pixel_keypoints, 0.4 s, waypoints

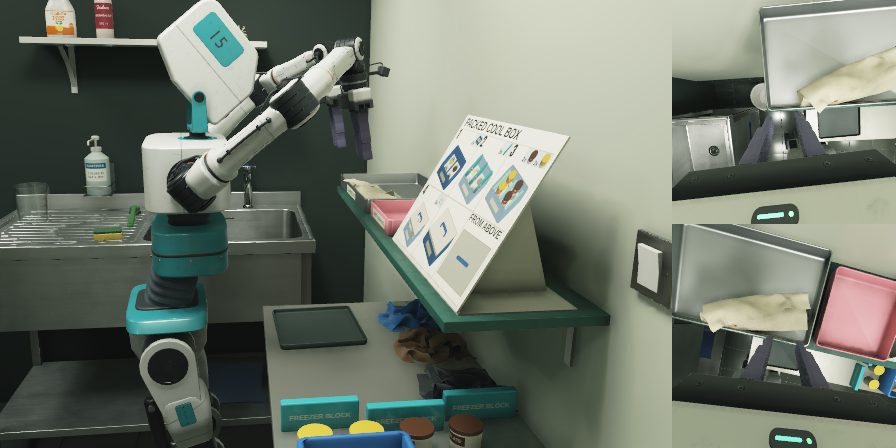R 73 -179 1620, 15 95 27, 23 23 -94, 43. L 11 -242 1876, 15 95 27, 23 24 -95, 40. Base. Camera 673, 1 -97 -24

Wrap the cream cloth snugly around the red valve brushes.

R521324501524392500531396500 L496317501505379501500375501 B510500453
